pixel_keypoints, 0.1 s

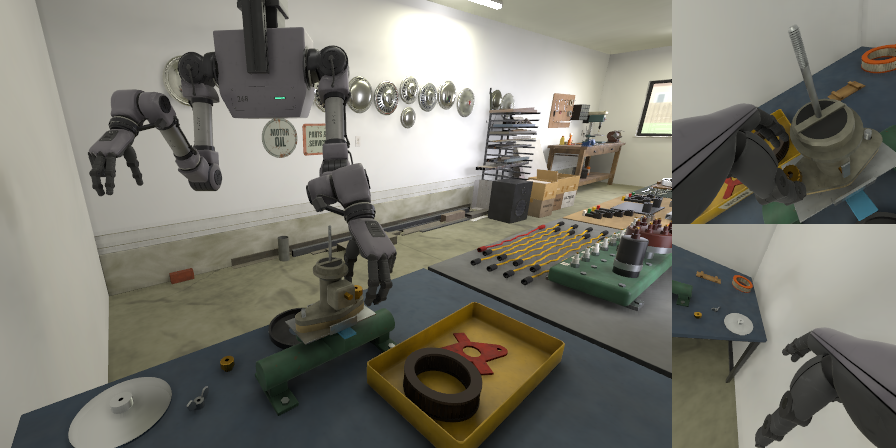R -532 -96 798, 1 95 30, -10 30 -95, 96, tips 15 -12 123, 26 106 124, 5 106 125, -11 40 66, -27 38 59. L 48 128 622, -15 97 20, -53 -25 81, 61, tips 17 -8 124, 24 -85 125, 5 -84 126, -11 -40 66, -27 -38 59. Base. Camera 466, -1 -96 -30

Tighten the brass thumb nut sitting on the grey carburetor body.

R278367500t500500500i500499501m500500500r500500500l500500500 L529503506510581502535602519t497499500i500500500m500499500r500500500l500500500 B500500500
